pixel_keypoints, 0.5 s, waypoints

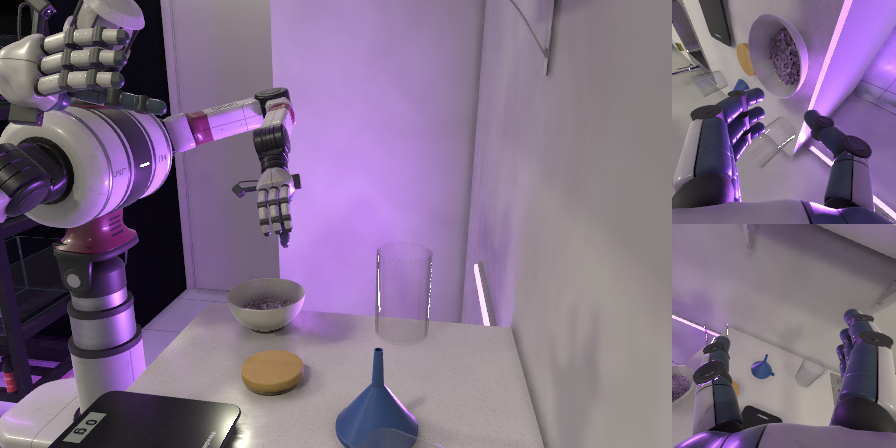R -234 -161 604, 100 8 4, 5 -11 -99, 126, tips 0 -75 145, 23 74 147, 0 74 147, -23 74 147. L -114 18 1083, 14 88 -45, 13 43 89, 46, tips 0 33 145, 23 -31 147, 0 -31 147, -23 -31 147. Camera 487, 0 -96 -29

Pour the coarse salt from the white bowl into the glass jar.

R194277500 L438465496447549499439530494i500500500m500500500r500500500
